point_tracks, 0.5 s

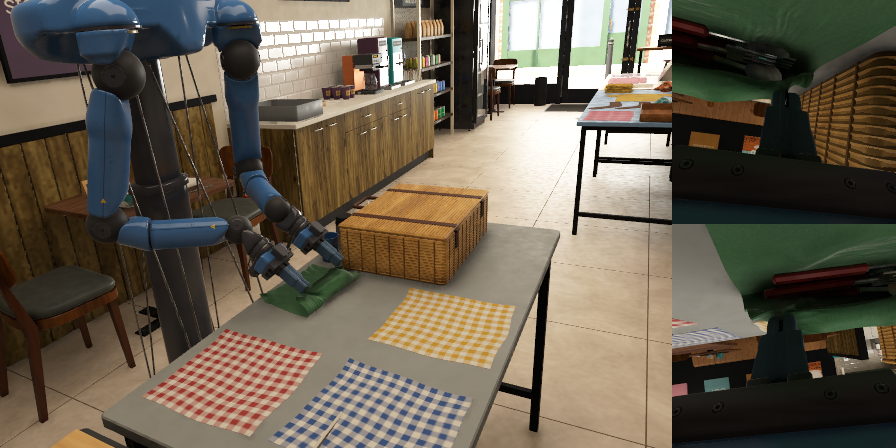R -86 157 1310, 76 64 -14, 43 -34 83, 2. L 4 100 1438, 76 63 -14, 43 -34 83, 2. Base. Camera 1451, -7 -94 -34
0: (266.4, 254.4, 1.326)
1: (299.2, 286.7, 1.301)
2: (303.4, 283.0, 1.319)
10: (303.8, 231.5, 1.455)
11: (337.9, 257.1, 1.447)
12: (334.6, 260.2, 1.429)
base: (0.000, 0.000, 0.000)

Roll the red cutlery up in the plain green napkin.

0: (264.9, 255.9, 1.329)
1: (298.2, 287.5, 1.303)
2: (302.0, 284.0, 1.320)
10: (302.6, 232.6, 1.459)
11: (337.2, 257.4, 1.451)
12: (333.6, 260.8, 1.432)
